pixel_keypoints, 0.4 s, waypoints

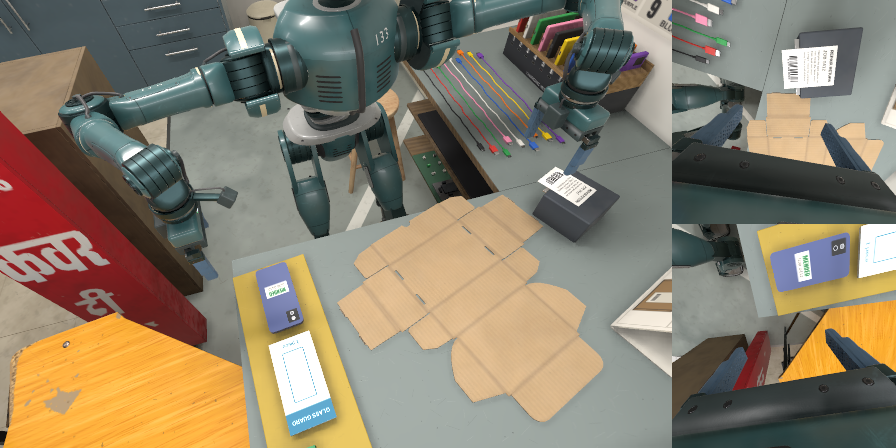R -246 45 680, 7 57 82, 34 75 -56, 110. L 439 -153 737, 8 58 81, 35 75 -57, 110. Base. Camera 724, -7 -58 -81

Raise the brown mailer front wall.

R376490502394518490405584501 L716323534709418543676374518 B500500500
